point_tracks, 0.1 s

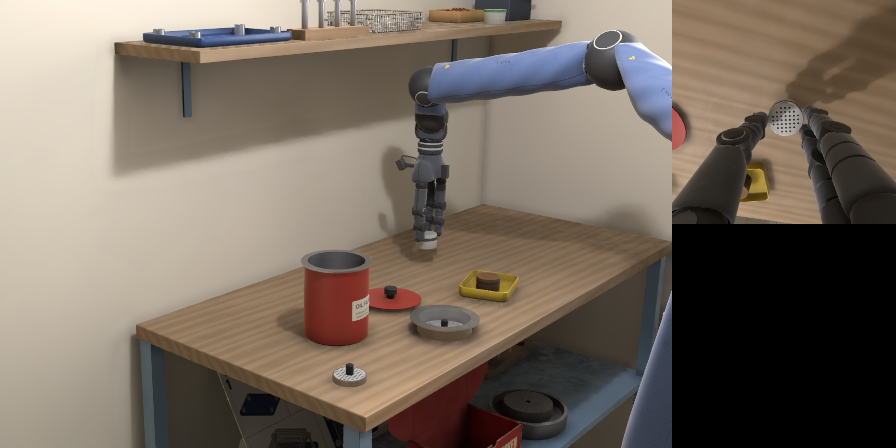R 219 2 2227, -2 96 27, 54 -22 81, 47, tips 0 -34 189, 15 36 192, -15 34 192. Base. Camera 708, 1 -96 -27
0: (427.9, 175.4, 2.195)
1: (419.3, 226.9, 2.200)
2: (431.9, 221.0, 2.254)
3: (0.000, -0.034, 0.189)
4: (0.015, 0.036, 0.192)
5: (-0.015, 0.034, 0.192)
base: (0.000, 0.000, 0.000)

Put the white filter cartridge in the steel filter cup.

0: (429.5, 171.5, 2.141)
1: (421.2, 224.2, 2.146)
2: (432.3, 218.6, 2.199)
3: (0.000, -0.032, 0.189)
5: (-0.015, 0.032, 0.192)
